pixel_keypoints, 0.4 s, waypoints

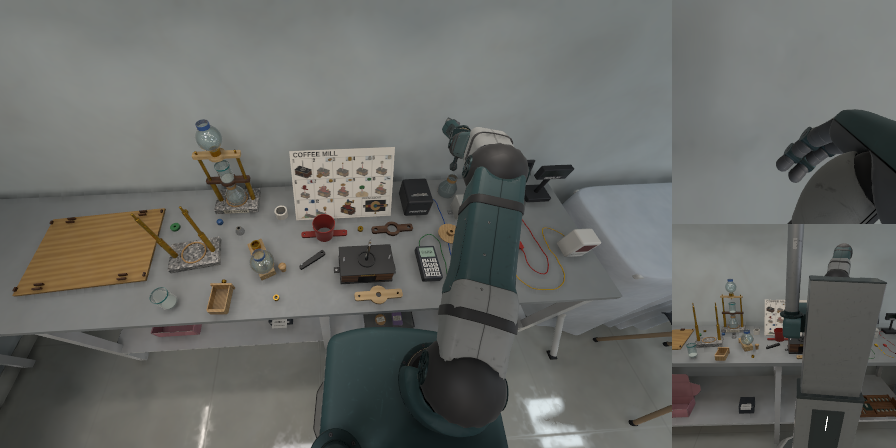R 459 -332 990, 76 -17 63, -54 -70 47, 62, tips 15 8 124, 21 85 125, 4 85 125. Base. Head 4 56. Camera 999, 0 -56 -83

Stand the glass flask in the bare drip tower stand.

R599393585624402581608384577t500500500i500500500m500500500 B500500500
